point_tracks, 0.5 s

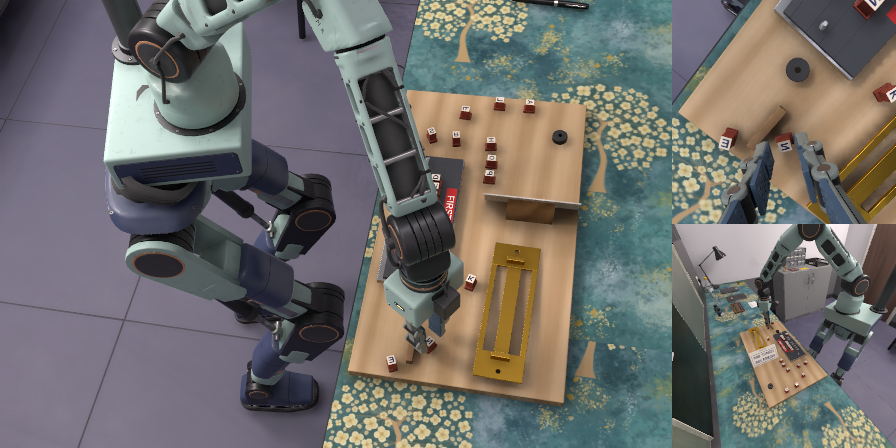R 135 160 1313, 12 54 84, 71 -63 31, 26. Camera 1270, -11 -53 -84
0: (424.1, 293.3, 1.213)
1: (415.9, 342.2, 1.306)
2: (437.4, 321.2, 1.320)

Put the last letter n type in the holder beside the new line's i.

0: (423.5, 297.4, 1.228)
1: (415.5, 345.5, 1.321)
2: (436.7, 324.7, 1.335)
